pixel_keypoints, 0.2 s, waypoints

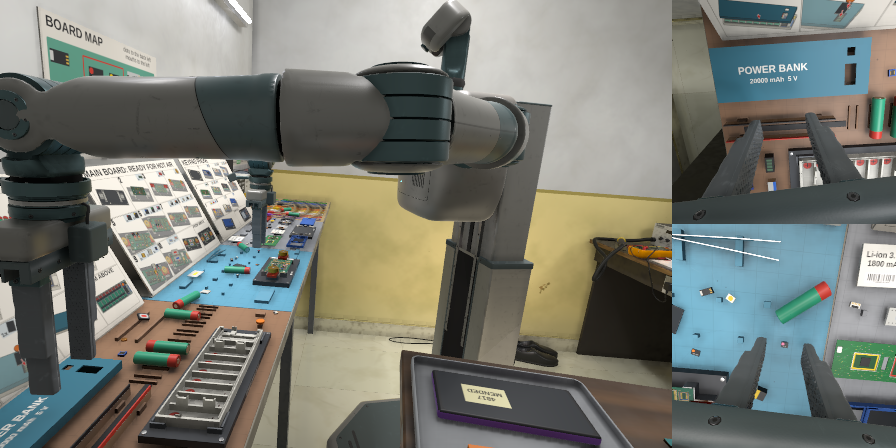R -238 55 1145, -7 97 22, 9 -22 97, 41. L -294 152 403, -7 97 21, -4 -22 98, 50. Base. Camera 352, 7 -97 -21

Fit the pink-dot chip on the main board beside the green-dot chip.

R424471503421530513425525491 L221550500 B500500500
